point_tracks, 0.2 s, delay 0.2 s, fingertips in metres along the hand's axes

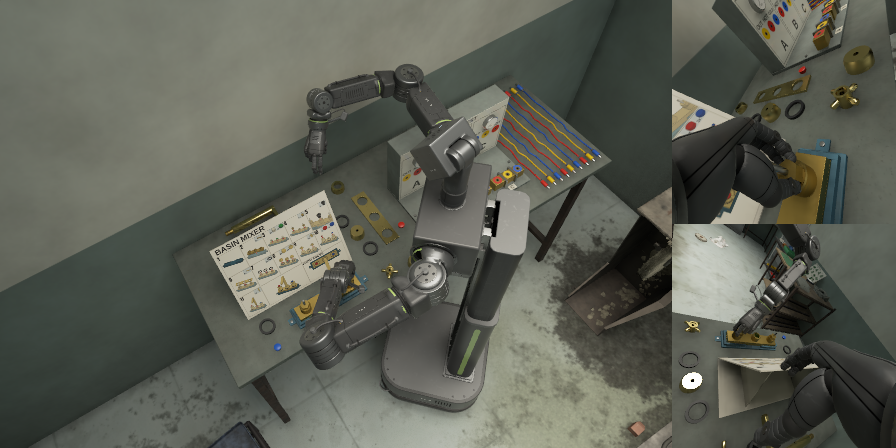R -47 -204 1715, 8 52 85, -24 84 -49, 70, tips 12 -2 105, 20 80 105, 5 80 105, -8 34 56, -18 33 49. L 45 184 1781, 8 52 85, -20 84 -50, 18, tips 11 -22 104, 21 -50 105, 4 -55 106, -8 -34 49, -18 -34 44. Base. Camera 1692, -8 -52 -85
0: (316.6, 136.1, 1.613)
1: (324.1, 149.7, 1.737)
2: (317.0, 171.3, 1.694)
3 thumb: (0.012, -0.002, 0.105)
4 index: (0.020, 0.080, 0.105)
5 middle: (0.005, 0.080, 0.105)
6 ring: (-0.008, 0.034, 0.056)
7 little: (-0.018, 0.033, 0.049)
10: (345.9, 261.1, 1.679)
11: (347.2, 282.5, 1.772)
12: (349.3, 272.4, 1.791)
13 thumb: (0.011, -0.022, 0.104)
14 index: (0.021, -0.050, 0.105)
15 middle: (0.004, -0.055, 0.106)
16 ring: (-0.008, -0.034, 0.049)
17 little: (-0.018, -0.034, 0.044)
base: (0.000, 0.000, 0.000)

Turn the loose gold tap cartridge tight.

0: (316.4, 136.0, 1.614)
1: (324.0, 149.5, 1.738)
2: (316.9, 171.2, 1.694)
3 thumb: (0.012, -0.003, 0.104)
5 middle: (0.005, 0.081, 0.105)
10: (345.4, 260.5, 1.680)
11: (346.1, 279.7, 1.777)
12: (349.5, 274.2, 1.787)
13 thumb: (0.020, -0.066, 0.077)
14 index: (0.016, -0.030, 0.095)
15 middle: (0.004, -0.030, 0.091)
16 ring: (-0.008, -0.035, 0.047)
17 little: (-0.018, -0.035, 0.043)
